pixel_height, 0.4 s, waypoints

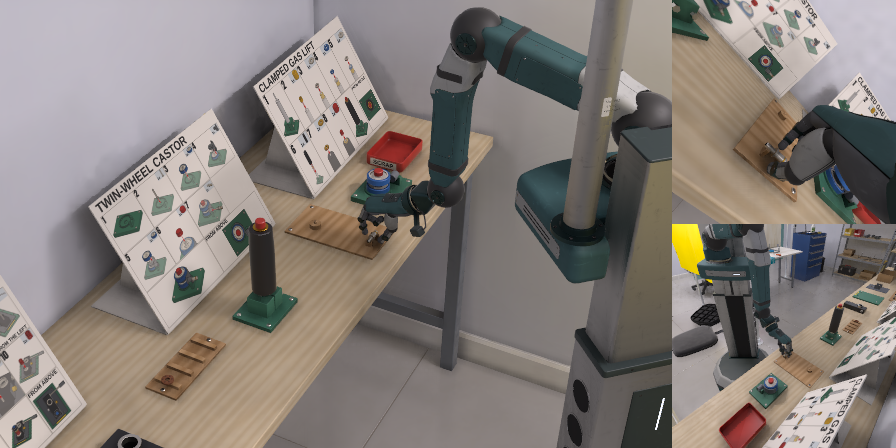R 75 1347 1829, -19 96 20, -86 -26 45, 13, tips 15 27 124, 15 67 126, 6 43 74. Base. Camera 1374, 0 59 81, 100 1 0

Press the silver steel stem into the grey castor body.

R373233027500500500488t500509500i501490500m500500500 B500500500
